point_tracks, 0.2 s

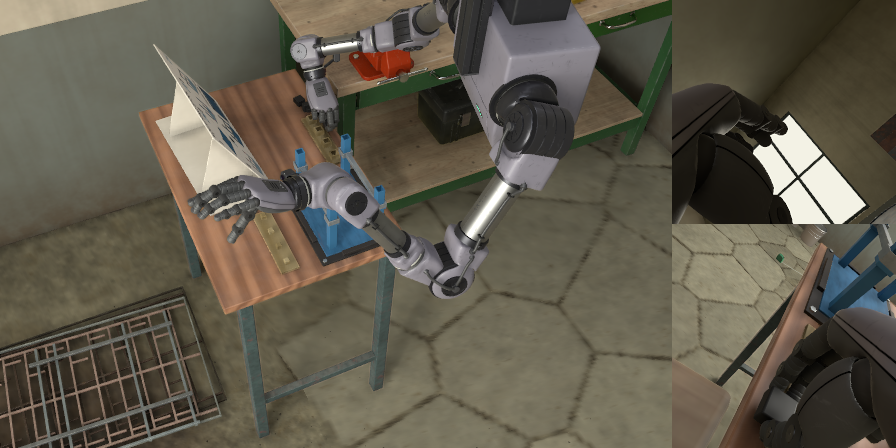R -22 -298 2271, 0 65 76, 39 70 -59, 21, tips 15 29 124, 22 65 126, 5 65 125, -11 40 61, -27 38 55. L -211 -5 1363, -76 65 0, 42 49 76, 96, tips 15 12 123, 26 -105 124, 5 -106 125, -16 -106 122, -40 -102 103. Base. Camera 1569, 1 -65 -76
0: (327.2, 88.8, 2.179)
1: (324.7, 116.5, 2.283)
2: (330.0, 125.2, 2.258)
3: (0.015, 0.029, 0.124)
4: (0.022, 0.065, 0.126)
5: (0.005, 0.065, 0.125)
6: (-0.011, 0.040, 0.061)
7: (-0.027, 0.038, 0.055)
10: (266.6, 175.8, 1.363)
11: (231.9, 236.1, 1.407)
12: (196.0, 203.2, 1.319)
13: (0.015, 0.012, 0.123)
14: (0.026, -0.105, 0.124)
15: (0.005, -0.106, 0.125)
16: (-0.016, -0.106, 0.122)
17: (-0.040, -0.102, 0.103)
base: (0.000, 0.000, 0.000)

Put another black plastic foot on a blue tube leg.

0: (327.2, 85.8, 2.171)
1: (325.6, 115.2, 2.270)
2: (329.1, 120.8, 2.254)
3: (0.019, 0.062, 0.110)
4: (0.021, 0.047, 0.120)
5: (0.005, 0.049, 0.118)
6: (-0.011, 0.040, 0.059)
7: (-0.027, 0.038, 0.054)
10: (266.6, 175.8, 1.362)
11: (231.8, 236.2, 1.407)
12: (195.9, 203.3, 1.319)
